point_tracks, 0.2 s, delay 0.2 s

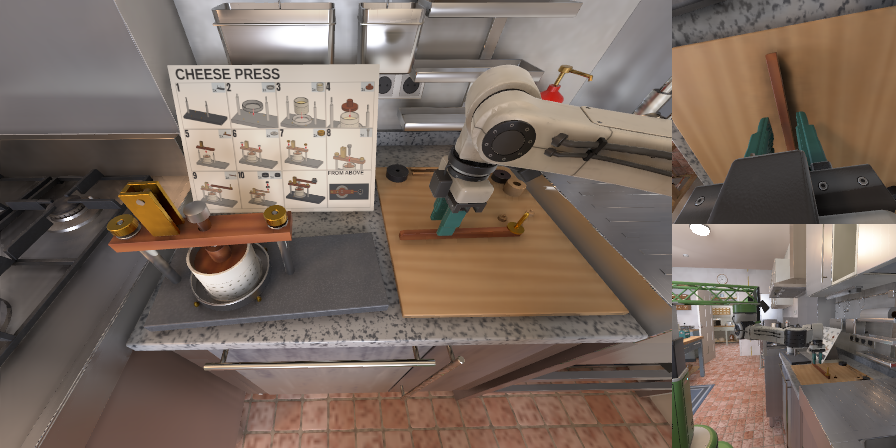R 209 -4 477, 0 67 74, -4 -74 67, 30. Base. Head -14 48. Camera 410, 0 -67 -74
0: (465.6, 170.4, 0.388)
1: (445.8, 230.8, 0.460)
2: (437.2, 212.0, 0.494)
base: (0.000, 0.000, 0.000)
head: (-0.245, 0.836)

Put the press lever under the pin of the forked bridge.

0: (458.4, 185.5, 0.410)
1: (440.5, 240.8, 0.483)
2: (432.7, 222.2, 0.516)
